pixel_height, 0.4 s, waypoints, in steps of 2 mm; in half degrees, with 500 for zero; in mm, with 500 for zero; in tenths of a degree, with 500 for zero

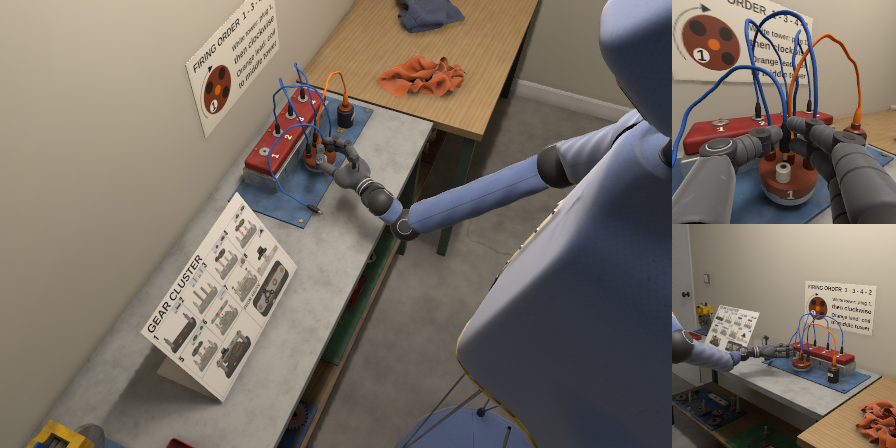R -41 1235 1203, -60 -1 80, 80 3 60, 6, tips 0 -14 175, 15 13 177, -15 18 177. Base. Camera 2148, -1 80 60, 100 1 0

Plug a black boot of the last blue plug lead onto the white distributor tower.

R324150448500500500494t500521489i500482492m500482493 B500500500
